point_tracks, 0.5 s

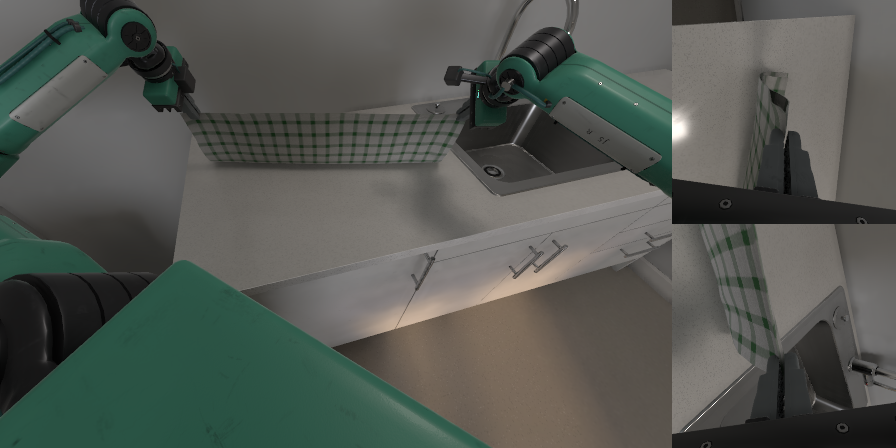R 290 -251 593, -1 -7 100, 0 -100 -7, 3. L -327 -256 593, -1 23 97, -1 -97 23, 2. Camera 1384, 0 -64 -77
0: (494.8, 90.1, 0.473)
1: (461.8, 118.3, 0.594)
2: (462.1, 108.1, 0.592)
10: (157.9, 68.6, 0.476)
11: (192.9, 106.8, 0.596)
12: (191.7, 115.4, 0.591)

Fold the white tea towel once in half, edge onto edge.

0: (492.4, 142.0, 0.481)
1: (460.5, 161.6, 0.601)
2: (460.7, 151.5, 0.601)
10: (161.6, 125.0, 0.484)
11: (195.6, 149.9, 0.604)
12: (194.5, 159.2, 0.599)
